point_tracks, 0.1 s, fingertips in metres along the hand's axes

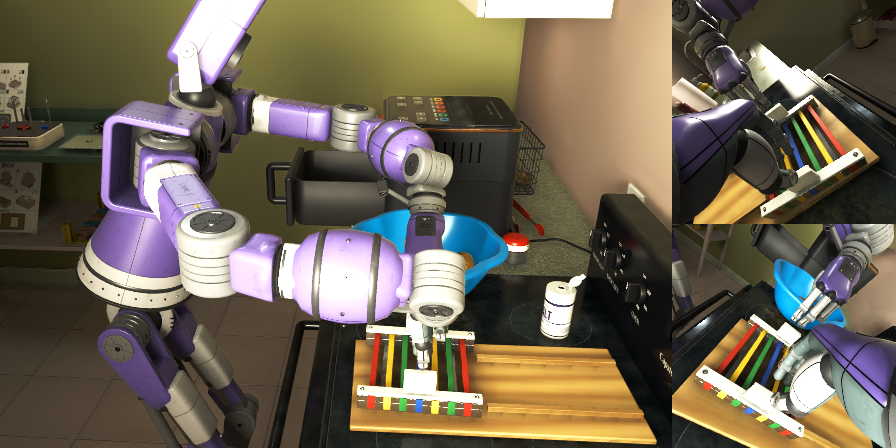R 132 198 962, 5 89 46, 12 -46 88, 16, tips 15 32 124, 23 63 126, 7 62 125, -10 41 66. L 141 120 1116, 3 93 37, 13 -37 92, 18, tips 15 -30 124, 23 -64 125, 7 -63 125, -10 -40 66. Base. Camera 693, 0 -91 -41
0: (422.9, 286.9, 0.907)
1: (421.9, 361.2, 0.947)
2: (421.8, 346.1, 0.978)
3 thumb: (0.015, 0.032, 0.124)
4 index: (0.023, 0.063, 0.126)
5 middle: (0.007, 0.062, 0.125)
6 ring: (-0.010, 0.041, 0.066)
10: (416.6, 228.1, 1.071)
11: (415.3, 286.3, 1.133)
12: (415.0, 296.5, 1.098)
13 thumb: (0.015, -0.030, 0.124)
14 index: (0.023, -0.064, 0.125)
15 middle: (0.007, -0.063, 0.125)
16 ring: (-0.010, -0.040, 0.066)
base: (0.000, 0.000, 0.000)

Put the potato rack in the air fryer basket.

0: (422.5, 293.5, 0.912)
1: (421.5, 367.2, 0.951)
2: (421.5, 352.0, 0.983)
10: (421.8, 238.7, 1.078)
11: (420.7, 296.1, 1.139)
12: (420.6, 306.6, 1.104)
16 ring: (-0.010, -0.040, 0.067)
